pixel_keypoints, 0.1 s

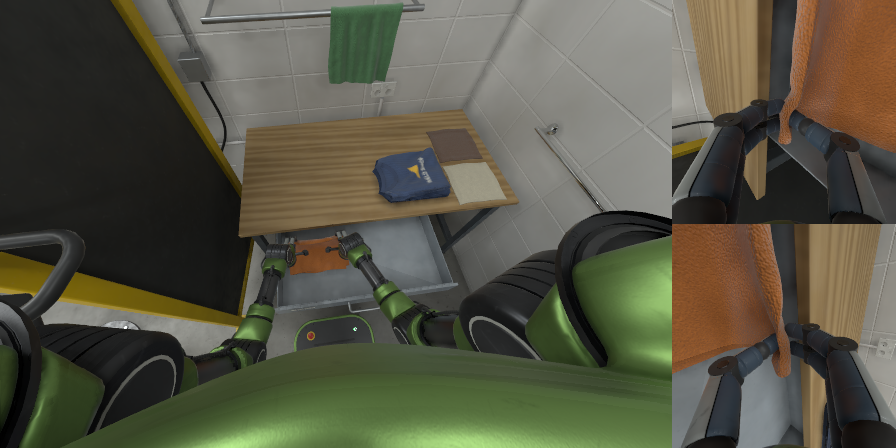R 16 59 1035, -21 -36 91, -8 -92 -39, 2, tips 0 -10 143, 12 9 145, -12 10 145. L -195 85 1022, 0 -39 92, 8 92 39, 0, tips 0 10 144, 12 -7 146, -12 -7 146. Base. Head -8 62. Camera 1749, 0 -47 -88

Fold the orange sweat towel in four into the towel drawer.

R509533512503518509502515513t500511495i500491496m500492496 L451545512457526509456523513t500488495i500511495m500510496 B500500500
